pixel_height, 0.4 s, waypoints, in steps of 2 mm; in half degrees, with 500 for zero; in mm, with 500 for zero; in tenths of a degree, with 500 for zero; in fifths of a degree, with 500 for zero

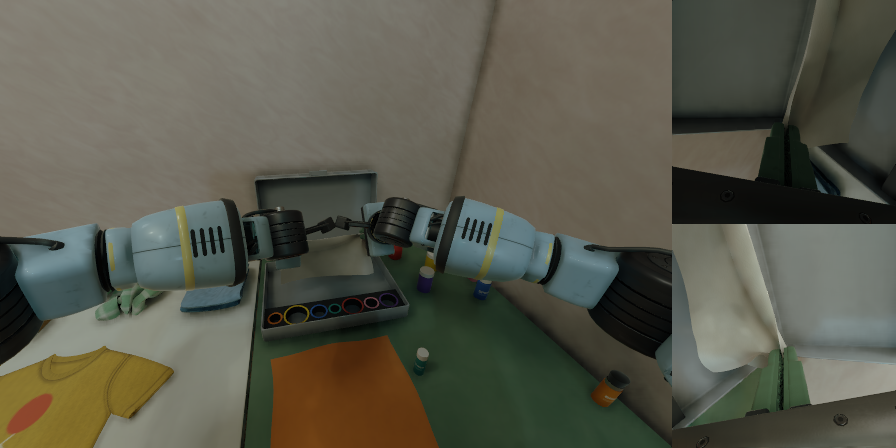R 74 316 547, -17 57 80, -13 -82 56, 2. L -116 317 504, -17 57 80, 12 82 -56, 3. Base. Head -7 28. Camera 1270, 0 47 88, 100 0 0

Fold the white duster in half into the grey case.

R357226472496500499503 L287234472496500499502 B500500500
